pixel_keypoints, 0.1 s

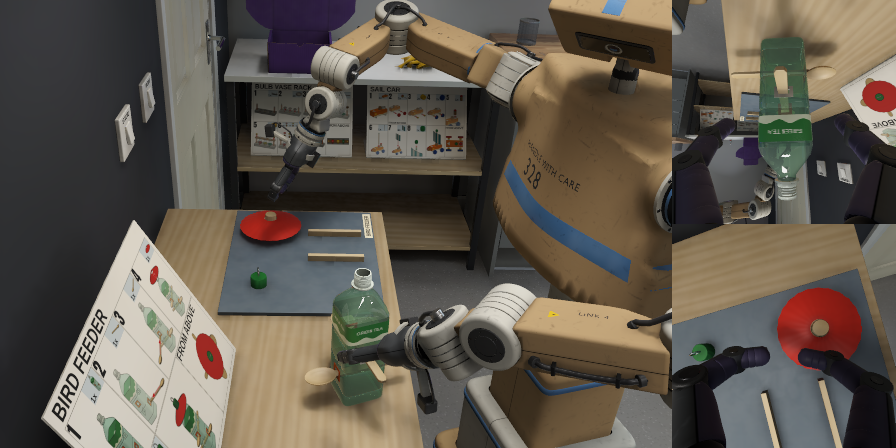R -128 -59 1472, -46 77 44, 26 -36 90, 24, tips 0 -21 130, 0 20 131. L 67 182 1015, -30 19 93, -93 16 -34, 100, tips 0 59 146, 0 -58 147. Base. Camera 812, 3 -87 -50

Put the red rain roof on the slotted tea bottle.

R462387524432453529437442524t500500500i500500500 L586717485509708486586679488t500500500i500499500 B500500500
